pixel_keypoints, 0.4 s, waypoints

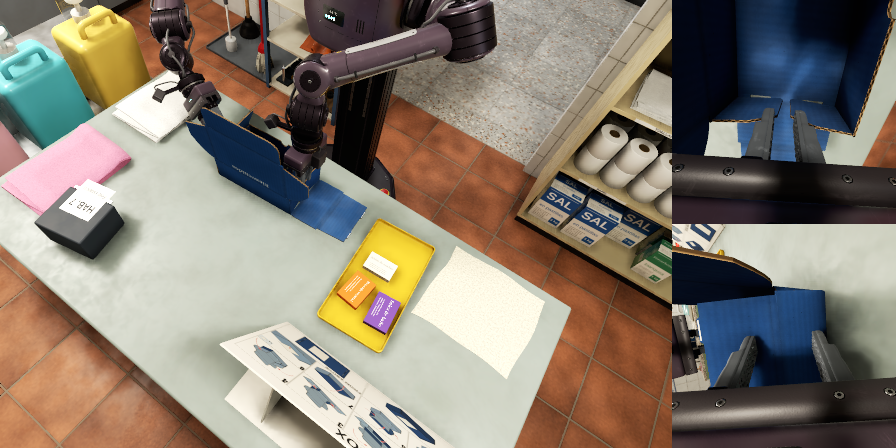R -288 -221 1058, 48 86 16, -56 16 81, 55. L -79 -110 1022, -11 55 83, 50 -69 52, 19. Base. Camera 1749, 9 -52 -85

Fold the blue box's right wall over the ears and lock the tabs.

R370309494400368493387383499 L470386510472428511463445508
